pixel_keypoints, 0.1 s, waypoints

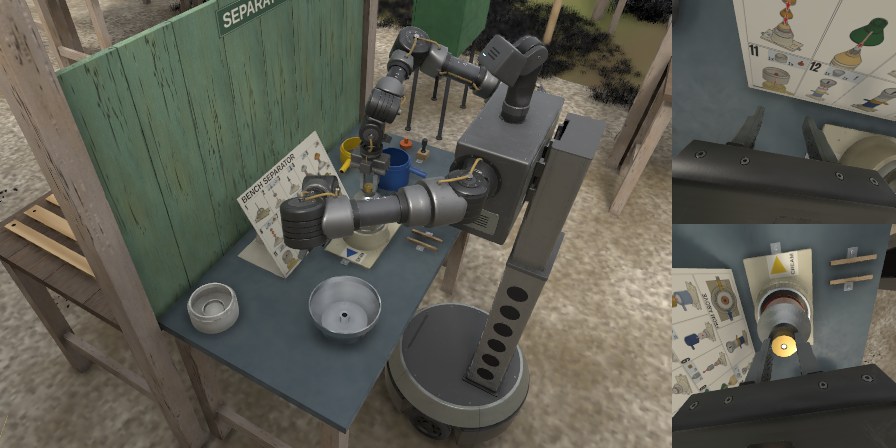R 102 -119 1551, 0 73 68, 91 29 -30, 30. L -88 78 1523, -30 57 77, 50 -59 63, 54. Base. Camera 1194, 0 -73 -69

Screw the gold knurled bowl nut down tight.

R533395500529440498534444502 L481504500477525500464548500 B500500499
